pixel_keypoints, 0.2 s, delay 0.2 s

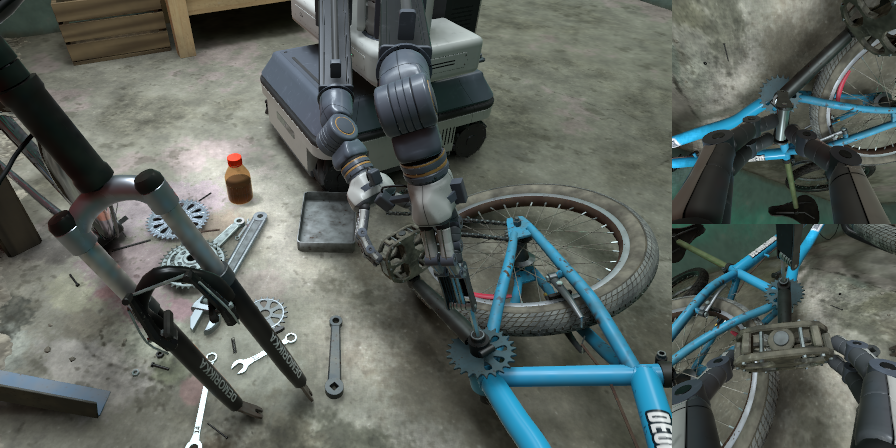R 121 34 891, 49 85 -21, -87 44 -24, 97, tips 0 -58 146, 12 56 147, -12 57 147. L 172 54 699, 36 81 47, 38 -58 72, 8, tips 0 9 145, 12 -13 146, -12 -18 146. Camera 821, 0 -75 -66

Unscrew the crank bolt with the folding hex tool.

R532446498588508496541546499t500538497i500466498m500466498 L601453484616555484624564488t500489494i500510496m500508498
